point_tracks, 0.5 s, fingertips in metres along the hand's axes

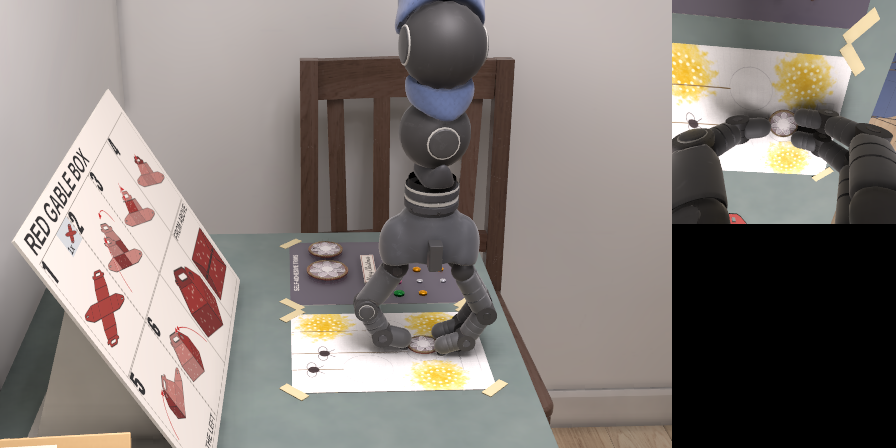R 103 142 1177, -1 91 42, 100 -2 6, 25, tips 0 -27 158, 15 21 160, -15 20 160. Base. Camera 1426, 1 -91 -42
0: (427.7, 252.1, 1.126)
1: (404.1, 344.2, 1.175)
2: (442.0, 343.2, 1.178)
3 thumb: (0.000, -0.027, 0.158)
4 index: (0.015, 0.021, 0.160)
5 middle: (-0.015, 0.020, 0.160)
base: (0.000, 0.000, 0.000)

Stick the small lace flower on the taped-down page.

0: (427.2, 252.8, 1.126)
1: (400.7, 345.0, 1.175)
2: (444.4, 343.8, 1.178)
3 thumb: (0.000, -0.031, 0.158)
4 index: (0.015, 0.025, 0.160)
5 middle: (-0.015, 0.024, 0.160)
